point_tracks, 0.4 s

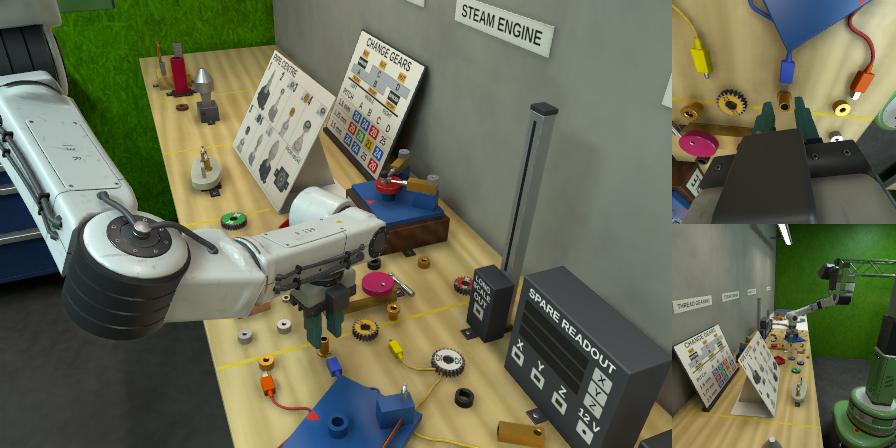R -19 179 905, 0 84 54, -78 34 -52, 31. Base. Camera 683, 0 -84 -54
0: (322.0, 274.1, 0.840)
1: (335.2, 325.3, 0.918)
2: (310.7, 338.9, 0.892)
base: (0.000, 0.000, 0.000)

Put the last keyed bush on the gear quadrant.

0: (322.3, 282.2, 0.850)
1: (330.0, 335.1, 0.922)
2: (316.8, 342.6, 0.907)
